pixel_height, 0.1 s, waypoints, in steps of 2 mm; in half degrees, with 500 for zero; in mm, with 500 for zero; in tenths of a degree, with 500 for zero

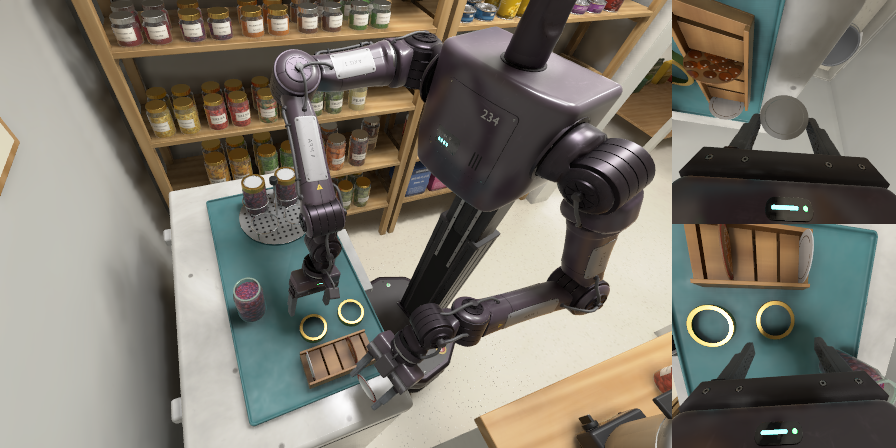R -15 788 385, -12 97 -22, -88 -21 -43, 86. L 117 770 190, -51 79 -34, 55 0 -83, 66. Base. Camera 1729, 5 77 64, 100 -7 0

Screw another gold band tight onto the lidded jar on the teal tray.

R315312467506474502500 L366386479500500500494 B500500500
